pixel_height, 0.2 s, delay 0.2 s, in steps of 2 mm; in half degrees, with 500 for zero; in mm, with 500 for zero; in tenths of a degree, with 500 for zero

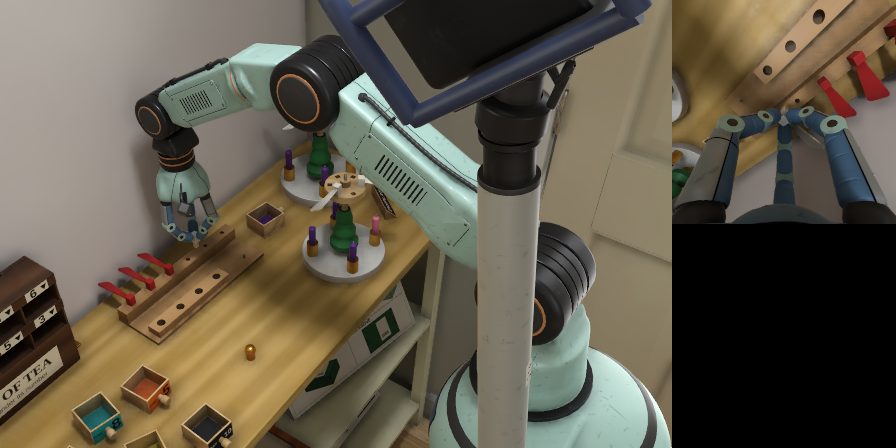R -246 940 1061, 8 100 -5, -94 9 32, 9, tips 0 -12 146, 10 6 146, -11 7 146. Base. Camera 1815, 1 65 76, 100 -1 0

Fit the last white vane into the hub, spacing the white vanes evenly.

R232203462504511498504t500521488i474487482m528483478 B500500500
